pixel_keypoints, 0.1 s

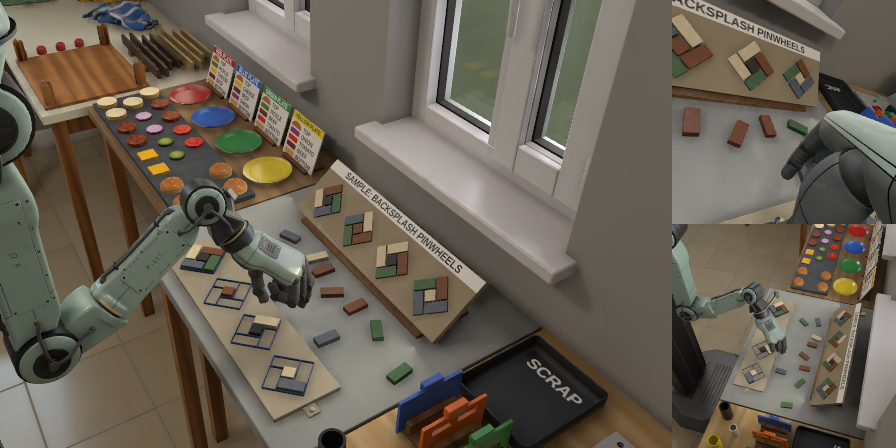R -101 140 1271, -1 76 64, 99 11 -12, 34, tips 19 19 149, 20 93 150, 8 52 90, -13 49 80. Base. Camera 930, 1 -80 -60

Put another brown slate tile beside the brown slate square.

R466526519452593517482596520t500500500i500500500m500500500r500500500 B500500500
